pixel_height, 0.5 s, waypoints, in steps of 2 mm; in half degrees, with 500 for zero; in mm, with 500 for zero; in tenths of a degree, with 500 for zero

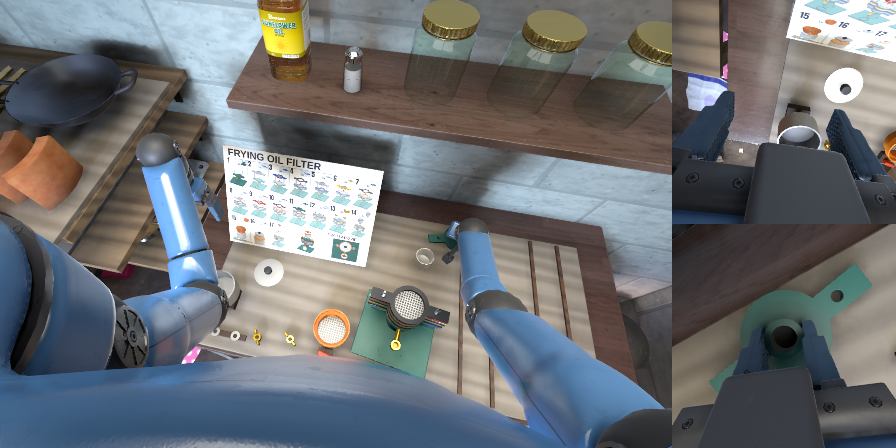R 405 922 476, 24 88 40, 86 0 -50, 36. L -355 704 438, 0 100 0, 98 0 -19, 94. Base. Camera 1733, 0 87 49, 100 0 0

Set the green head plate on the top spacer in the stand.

R456228437502506501464 L199210515 B500500500
